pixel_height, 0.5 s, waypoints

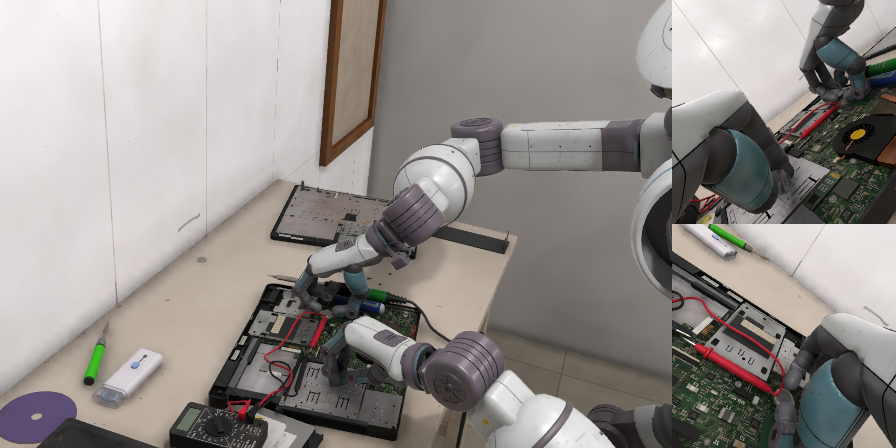R 43 766 1146, -6 100 1, -97 -6 21, 6, tips 24 39 133, 27 78 135, 8 54 93. L 73 749 950, -37 88 31, 67 48 -57, 0, tips 19 -58 148, 26 -68 155, 5 -62 153. Camera 782, 4 45 89, 100 -8 0

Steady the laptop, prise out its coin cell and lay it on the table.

R325315012499500499495t501506498i500496499m500500498 L342380024500500498500t506477490i503526489m502509496
